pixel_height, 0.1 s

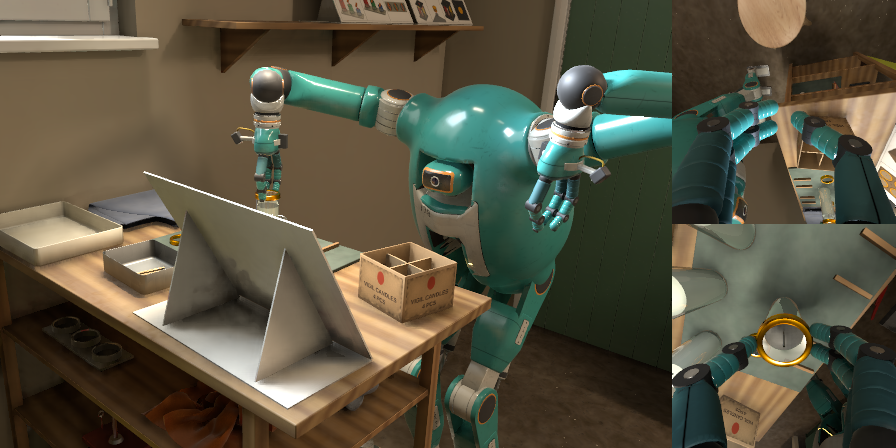R -144 393 1391, -1 100 0, 17 0 98, 52, tips 0 -35 146, 12 33 146, -12 34 146. L 374 330 1036, -5 98 17, -81 6 -58, 12, tips 0 16 146, 12 -14 146, -12 -14 146. Base. Camera 546, 1 32 95, 100 -4 0

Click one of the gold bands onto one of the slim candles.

R266192146500500500485t500505499i500498500m500496500 L544220215500500500499t500500500i500501500m500500500 B500500500
